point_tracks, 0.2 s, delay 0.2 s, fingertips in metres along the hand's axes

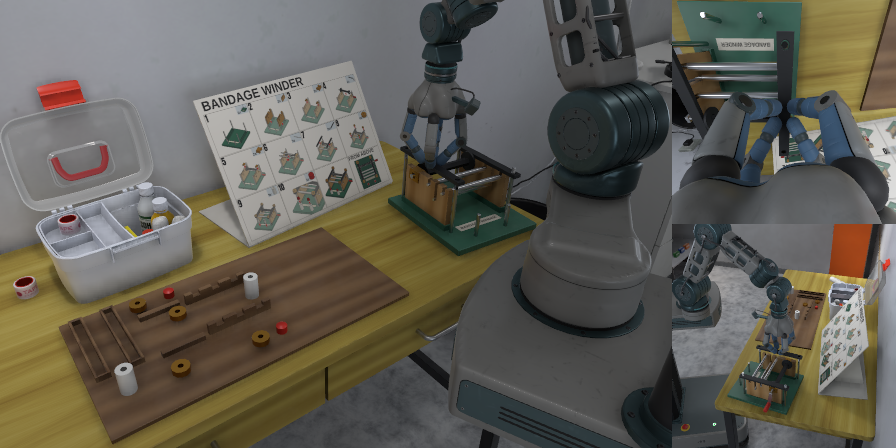R 193 -135 1133, -1 86 52, -97 -14 22, 17, tips 0 -17 156, 19 0 156, 0 19 156, -18 0 156. Base. Camera 624, 0 -85 -52
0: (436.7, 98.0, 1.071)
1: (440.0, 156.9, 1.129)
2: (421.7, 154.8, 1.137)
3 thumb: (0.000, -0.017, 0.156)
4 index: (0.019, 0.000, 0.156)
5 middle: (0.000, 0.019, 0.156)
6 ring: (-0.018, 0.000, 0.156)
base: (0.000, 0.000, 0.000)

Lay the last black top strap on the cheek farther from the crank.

0: (436.0, 99.9, 1.073)
1: (435.5, 158.0, 1.133)
2: (424.7, 156.8, 1.138)
3 thumb: (0.000, -0.009, 0.153)
4 index: (0.004, 0.000, 0.148)
5 middle: (0.000, 0.005, 0.149)
6 ring: (-0.005, 0.000, 0.149)
